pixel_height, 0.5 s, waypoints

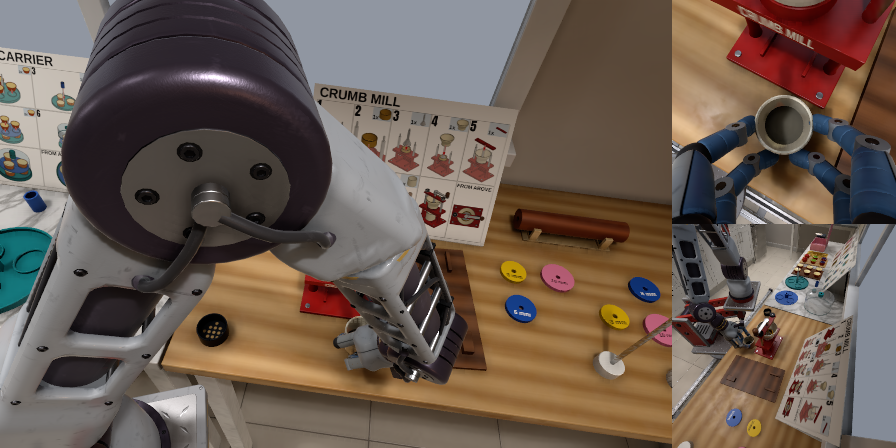R 95 669 316, -17 90 41, 92 -1 39, 51, tips 19 -33 146, 18 34 146, -18 12 141, -18 -13 142. Base. Camera 708, 5 75 66, 100 -7 0

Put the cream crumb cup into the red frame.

R366342050500500500486t500505499i500492499m500514505r500488504 B500500500
